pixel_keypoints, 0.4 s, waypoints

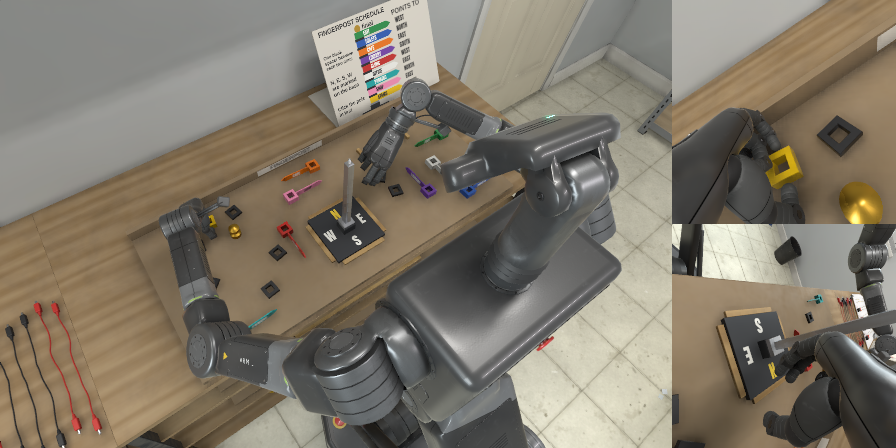R 96 -134 1110, -30 38 87, -39 79 -48, 41, tips 15 19 124, 24 74 125, 6 74 125, -10 40 66, -21 39 59. L -341 1 1164, 18 44 88, 46 75 -47, 24, tips 16 -20 106, 17 -75 108, 6 -43 74, -10 -40 66, -21 -39 59. Base. Camera 1004, 1 -53 -85

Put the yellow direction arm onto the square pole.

R545364535550402527531419534t500499500i499501500m500500500r500501499l500500499 L353467500377508501373492498t500500500i500501499m500500500r500500500l500500500 B500501500
